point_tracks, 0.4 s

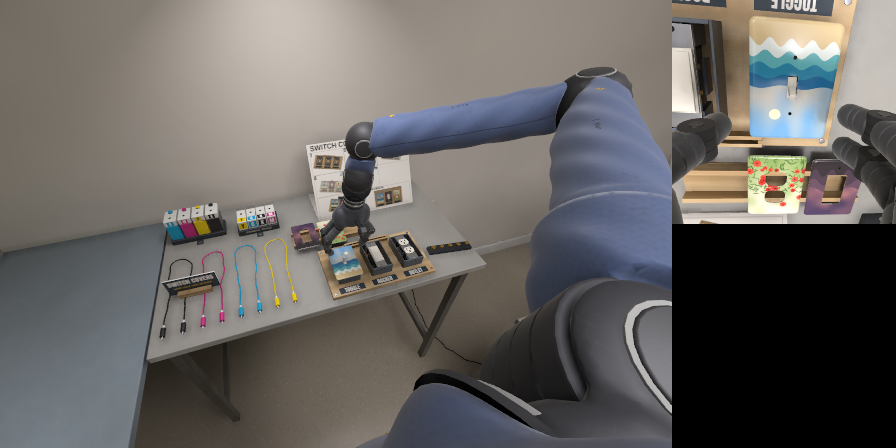R 32 64 904, -9 69 72, -95 16 -27, 87, tips 0 -56 176, 15 54 178, -15 54 178. Base. Head -32 43. Camera 1640, 0 -73 -69
0: (349.8, 216.6, 0.817)
1: (360.4, 240.1, 0.918)
2: (328.9, 246.0, 0.890)
3: (0.000, -0.056, 0.176)
4: (0.015, 0.054, 0.178)
5: (-0.015, 0.054, 0.178)
base: (0.000, 0.000, 0.000)
head: (-0.557, 0.750)

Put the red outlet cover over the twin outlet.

0: (339.9, 201.7, 0.867)
1: (352.4, 221.8, 0.974)
2: (322.0, 228.1, 0.951)
4: (0.015, 0.055, 0.178)
5: (-0.015, 0.055, 0.178)
